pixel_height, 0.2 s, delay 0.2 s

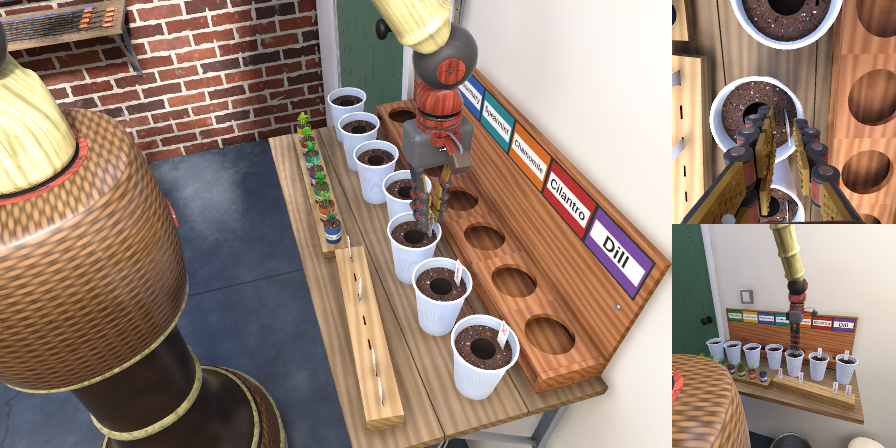R 122 576 600, 0 100 0, 96 0 28, 16. Base. Camera 722, -4 70 71, 100 6 0

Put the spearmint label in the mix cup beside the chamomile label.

R430200175 B500500500
